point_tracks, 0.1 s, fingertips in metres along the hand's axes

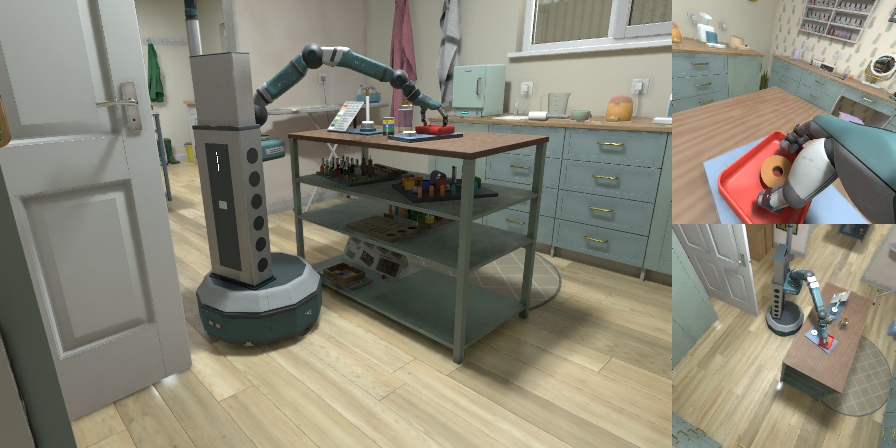R 412 -423 1835, 28 74 62, 83 14 -55, 68, tips 15 6 125, 22 87 126, 3 92 126. Base. Camera 1050, -4 -95 -30
0: (429.1, 95.8, 1.761)
1: (423.5, 121.8, 1.859)
2: (443.6, 122.1, 1.811)
3 thumb: (0.015, 0.006, 0.125)
4 index: (0.022, 0.087, 0.126)
5 middle: (0.003, 0.092, 0.126)
base: (0.000, 0.000, 0.000)

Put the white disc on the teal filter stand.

0: (428.8, 90.1, 1.755)
1: (422.5, 117.1, 1.850)
2: (442.5, 117.3, 1.804)
3 thumb: (0.015, 0.005, 0.125)
4 index: (0.021, 0.089, 0.126)
5 middle: (0.004, 0.089, 0.126)
